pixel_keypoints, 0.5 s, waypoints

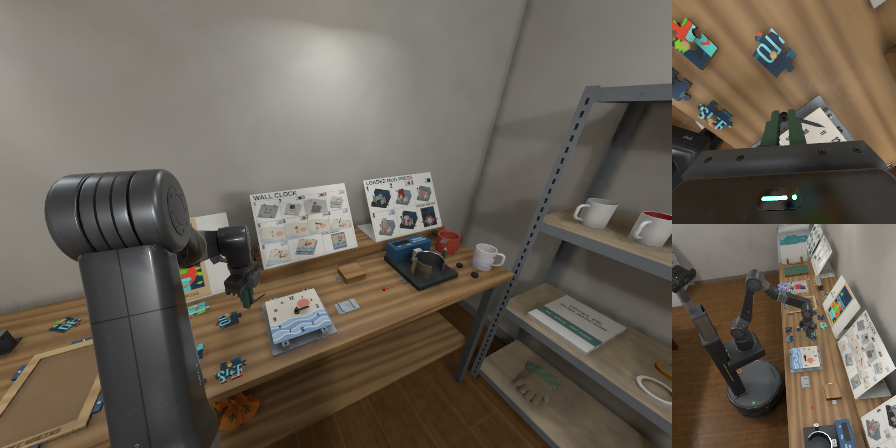R -274 244 737, -1 90 44, 22 -42 88, 11. Base. Camera 633, 0 -90 -44

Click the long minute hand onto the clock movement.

R449566518453615527450609508 B500500500
